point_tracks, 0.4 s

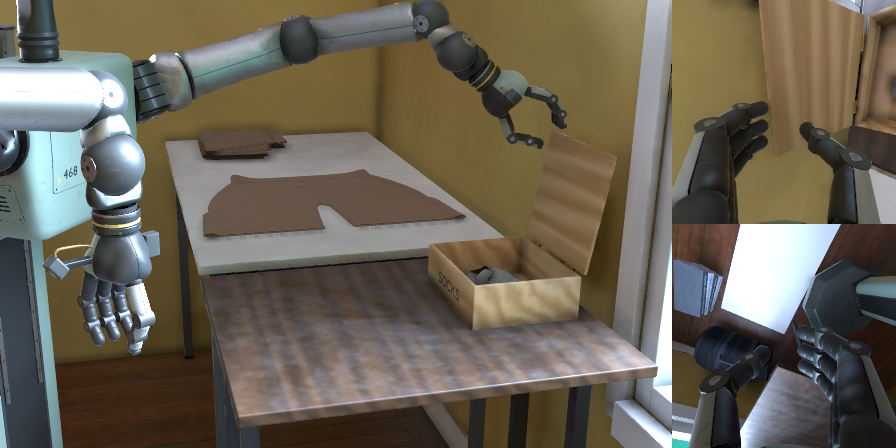R -279 146 1175, -2 94 33, -70 -25 67, 31, tips 0 -25 145, 23 24 147, 0 24 146, -23 24 146. L 402 -179 1710, 77 61 21, -64 73 22, 36, tips 0 27 145, 23 -26 146, 0 -26 146, -23 -26 146. Base. Camera 677, 0 -95 -31
0: (117.3, 248.5, 1.135)
1: (133.2, 340.4, 1.157)
2: (112.1, 327.4, 1.192)
3: (0.000, -0.025, 0.145)
4: (0.023, 0.024, 0.147)
5: (0.000, 0.024, 0.146)
6: (-0.023, 0.024, 0.146)
10: (499.6, 89.2, 1.685)
11: (535.1, 140.2, 1.716)
12: (555.3, 118.2, 1.704)
13: (0.000, 0.027, 0.145)
14: (0.023, -0.026, 0.146)
15: (0.000, -0.026, 0.146)
16: (-0.023, -0.026, 0.146)
base: (0.000, 0.000, 0.000)

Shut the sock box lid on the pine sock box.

0: (117.7, 248.5, 1.135)
1: (133.5, 340.6, 1.157)
2: (112.3, 327.5, 1.192)
3: (0.000, -0.026, 0.145)
4: (0.023, 0.024, 0.146)
10: (509.4, 94.3, 1.702)
11: (544.5, 144.5, 1.734)
12: (564.3, 122.9, 1.722)
14: (0.023, -0.027, 0.146)
